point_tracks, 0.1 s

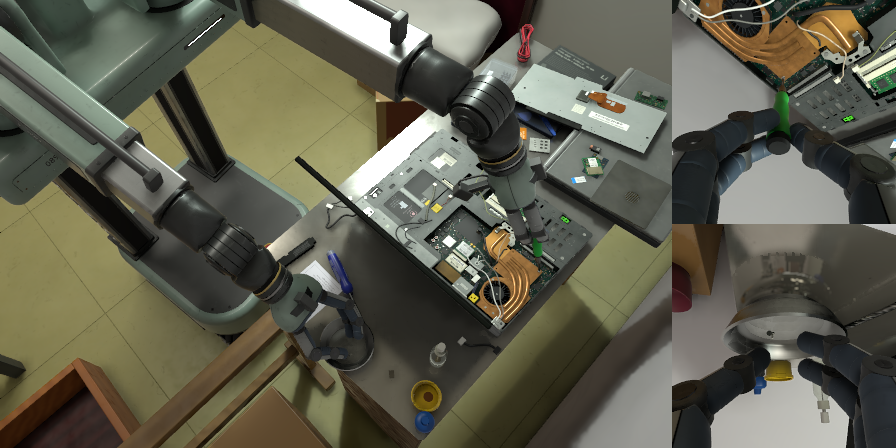R 16 189 802, 68 62 39, 50 -78 38, 20, tips 0 -19 146, 12 18 147, -12 18 147. L 303 3 762, 51 60 62, 14 -77 62, 6, tips 0 11 145, 12 -11 146, -12 -13 146. Camera 828, -10 -48 -87
0: (291.8, 298.1, 0.755)
1: (338.6, 350.9, 0.794)
2: (350.7, 329.4, 0.810)
3: (0.000, -0.019, 0.146)
4: (0.012, 0.018, 0.147)
5: (-0.012, 0.018, 0.147)
10: (510.1, 173.5, 0.688)
11: (531.9, 218.5, 0.770)
12: (533.7, 231.8, 0.754)
13: (0.000, 0.011, 0.145)
14: (0.012, -0.011, 0.146)
15: (-0.012, -0.013, 0.146)

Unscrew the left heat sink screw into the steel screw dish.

0: (291.9, 298.2, 0.755)
1: (338.7, 350.9, 0.795)
2: (350.7, 329.5, 0.810)
10: (516.4, 164.7, 0.694)
11: (538.5, 220.1, 0.765)
12: (530.9, 228.8, 0.759)
13: (0.000, -0.004, 0.138)
14: (0.012, -0.001, 0.142)
15: (-0.012, 0.000, 0.141)
